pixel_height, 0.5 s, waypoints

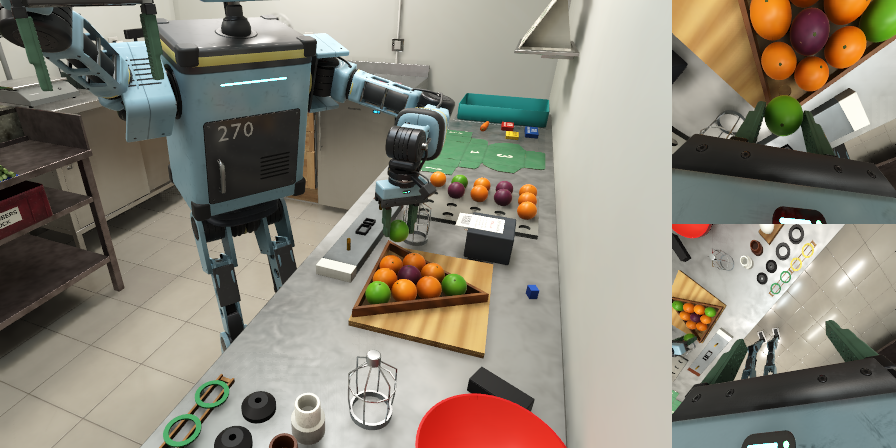R -274 92 544, 5 100 -7, -83 0 -56, 110. L 148 503 914, -1 100 1, -96 0 -29, 50. Base. Camera 608, 0 47 88, 100 0 0

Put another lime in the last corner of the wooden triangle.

R103072517500500500500 L397231100500500500490
